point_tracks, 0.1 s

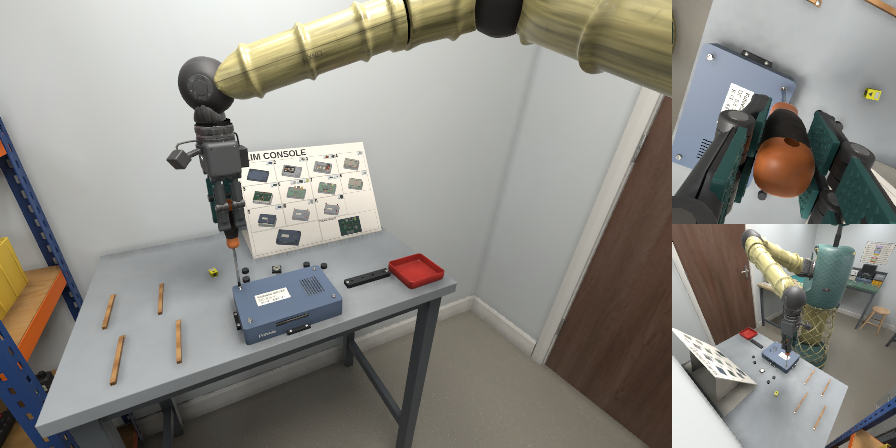R -211 -17 602, -1 90 44, -55 -38 75, 31. Base. Camera 472, 1 -90 -44
0: (217.6, 153.4, 0.549)
1: (231.2, 219.3, 0.583)
2: (223.9, 210.1, 0.621)
base: (0.000, 0.000, 0.000)

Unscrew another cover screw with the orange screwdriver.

0: (218.0, 155.7, 0.552)
1: (235.3, 218.6, 0.596)
2: (220.4, 214.0, 0.615)
